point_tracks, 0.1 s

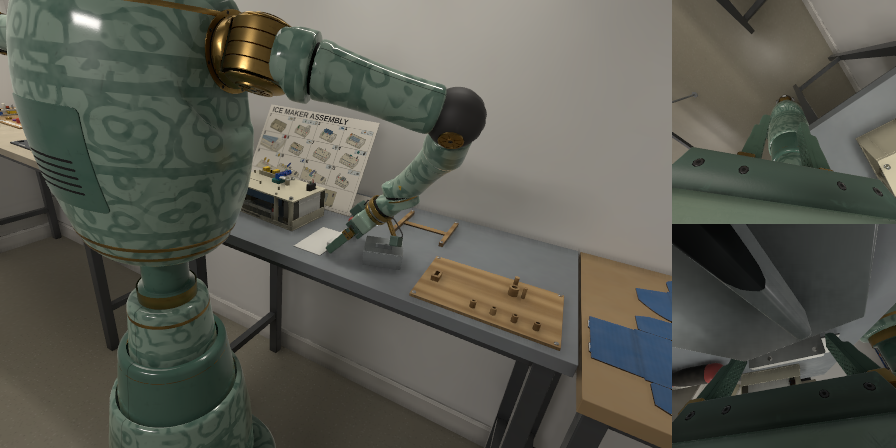R 19 39 1001, -61 52 59, -50 32 -80, 110. L -569 -239 1156, -7 91 42, 99 1 14, 38. Base. Camera 1332, 7 -91 -42
0: (373.7, 213.3, 0.929)
1: (354.0, 229.8, 1.053)
2: (329.4, 247.6, 0.948)
10: (138.6, 101.1, 1.106)
11: (154.5, 143.3, 1.160)
12: (133.8, 142.4, 1.151)
base: (0.000, 0.000, 0.000)

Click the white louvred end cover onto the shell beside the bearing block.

0: (373.2, 214.7, 0.931)
1: (353.6, 231.1, 1.054)
2: (329.0, 249.0, 0.949)
10: (138.5, 101.1, 1.105)
11: (154.4, 143.3, 1.160)
12: (133.7, 142.5, 1.151)
